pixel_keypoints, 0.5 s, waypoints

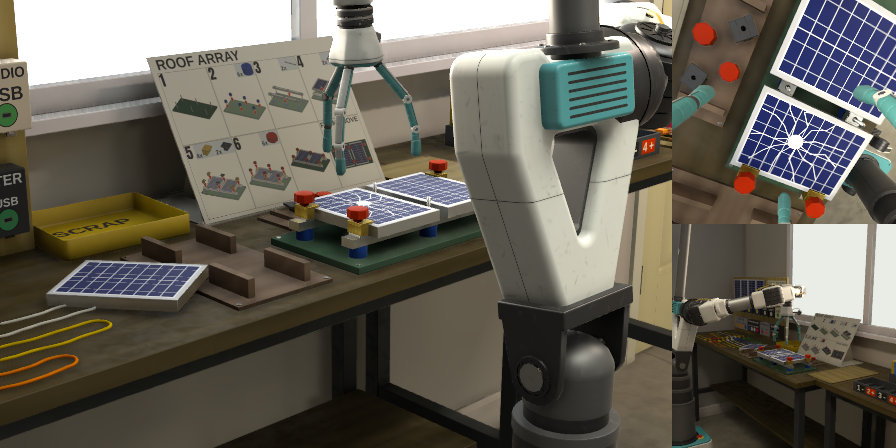R 40 -112 1786, 6 95 29, 61 20 -76, 162, tips 0 -88 200, 76 44 200, -76 44 200. Base. Camera 525, 0 -96 -29

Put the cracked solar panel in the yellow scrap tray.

R523307474485407471563437477i500500500m500500500 B500500500
